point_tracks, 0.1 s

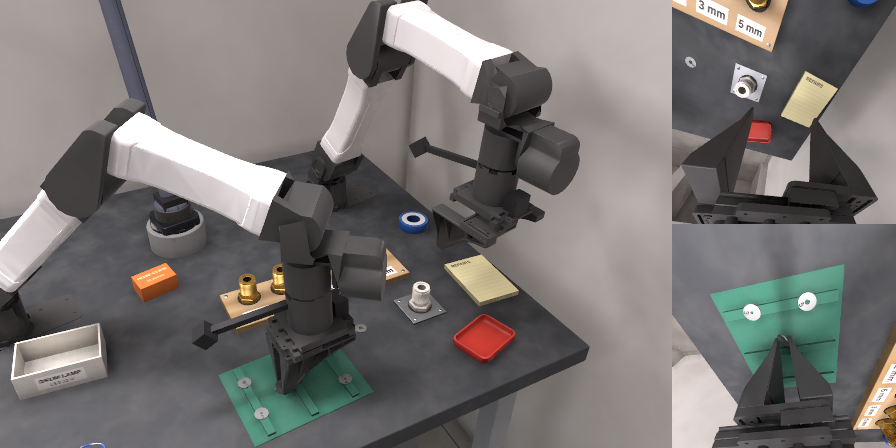R -68 209 760, 3 84 54, -50 -46 74, 14. L 187 13 875, -3 81 58, 80 -33 50, 75. Camera 607, -1 -83 -55
0: (275.6, 313.2, 0.695)
1: (288.9, 390.4, 0.747)
2: (278.0, 373.5, 0.772)
10: (471.1, 162.7, 0.806)
11: (479.3, 221.4, 0.899)
12: (435.9, 242.6, 0.852)

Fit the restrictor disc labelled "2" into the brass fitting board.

0: (276.2, 313.7, 0.693)
1: (293.8, 397.1, 0.736)
2: (276.8, 371.8, 0.775)
